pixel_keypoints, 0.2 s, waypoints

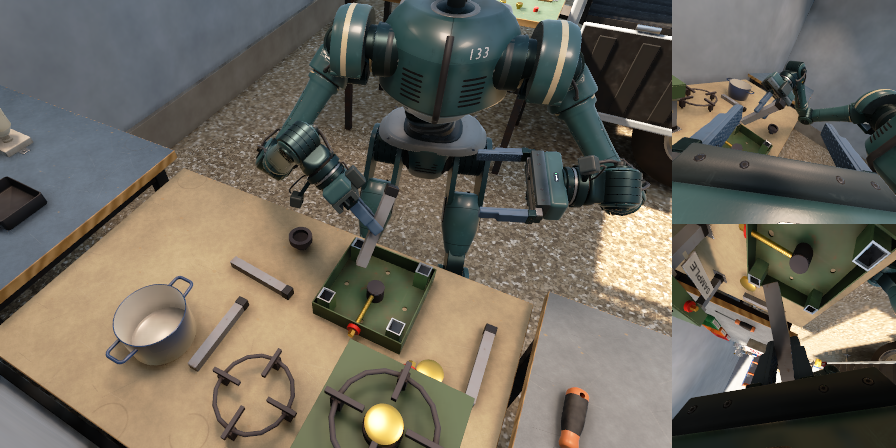R 73 2 805, 67 70 24, 2 -34 94, 19. L 256 -71 728, -98 -6 17, 14 -86 48, 110. Base. Camera 803, -2 -67 -74

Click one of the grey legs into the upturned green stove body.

R489429527532497532533490508 L721442500 B500500500
